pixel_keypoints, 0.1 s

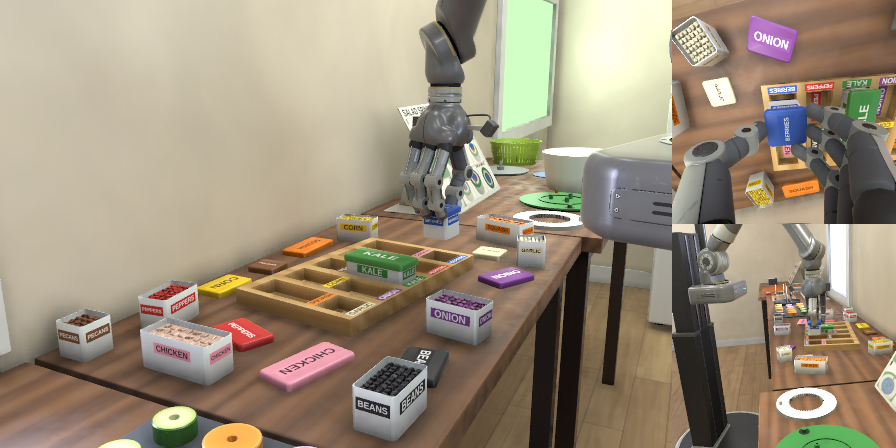R 187 -38 1138, -1 98 21, -71 14 -69, 49, tips 0 -33 174, 30 36 178, 0 39 178, -30 21 177. Base. Camera 1220, -2 -97 -24

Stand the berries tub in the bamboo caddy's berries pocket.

R605387505611483500593489509t500537483i500471491m500467490r500500500
